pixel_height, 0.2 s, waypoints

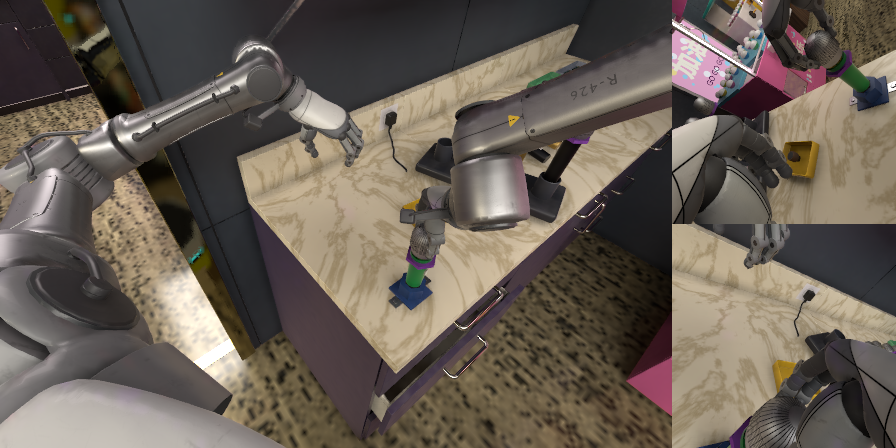R 165 457 388, 0 100 0, 6 0 100, 45, tips 14 20 134, 25 82 135, 7 82 135, -11 75 131. L -10 414 583, 8 95 30, -97 2 22, 60, tips 12 -13 134, 25 -89 135, 6 -89 135, -11 -89 131. Base. Camera 639, 0 73 68, 100 0 0

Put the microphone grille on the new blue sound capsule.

R425239178500500500485t501534490i498478495m500487496r499500500 L330155225500500500501t500500500i499500500m500500500r500500500 B500500500
